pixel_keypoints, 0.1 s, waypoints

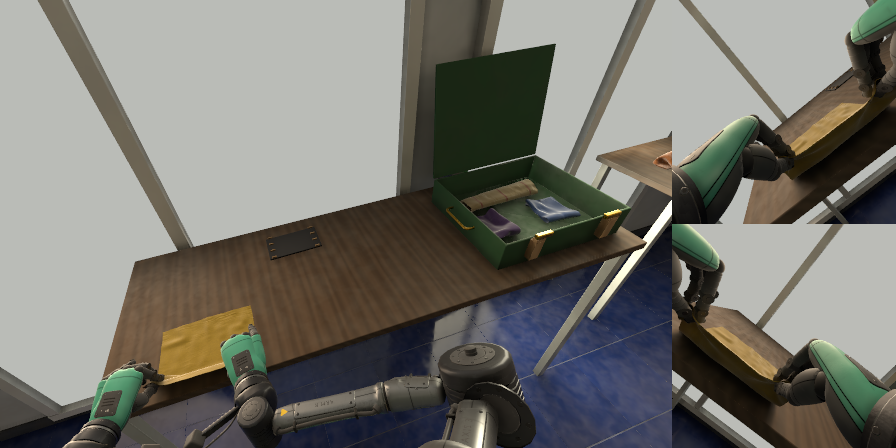R -211 282 684, -19 31 93, -42 -88 21, 0, tips 15 40 125, 22 50 126, 3 46 125, -13 47 122, -28 88 110. L -376 325 656, 1 28 96, 13 95 -28, 0, tips 15 -40 125, 23 -48 125, 7 -49 127, -12 -47 122, -28 -88 110. Base. Camera 700, -8 -77 -63

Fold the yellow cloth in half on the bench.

R396693500404698498400680501t504529486i496482492m502493496r500500500l500501500 L279745500319736498319720499t503471486i495516493m498510495r500499499l500499500 B500500500
